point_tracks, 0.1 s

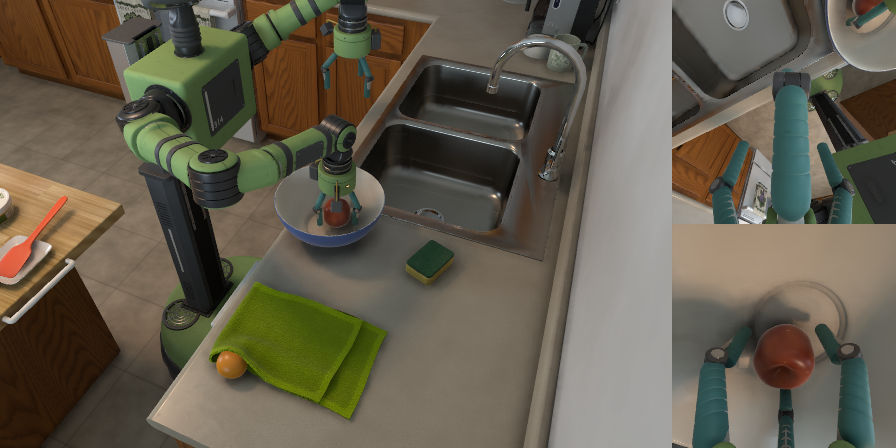R 3 -21 1218, 0 72 70, -85 37 -37, 80. L 37 -328 1239, 1 71 70, -40 64 -65, 102. Camera 873, -1 -71 -70
0: (336.1, 174.2, 1.135)
1: (354.1, 206.5, 1.237)
2: (317.7, 221.9, 1.200)
10: (351.4, 37.5, 1.155)
11: (340.5, 98.3, 1.199)
12: (360.0, 74.3, 1.279)

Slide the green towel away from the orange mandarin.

0: (336.2, 163.8, 1.114)
1: (354.5, 197.5, 1.217)
2: (317.6, 212.8, 1.180)
10: (351.4, 37.5, 1.155)
11: (340.6, 98.3, 1.199)
12: (360.1, 74.3, 1.279)
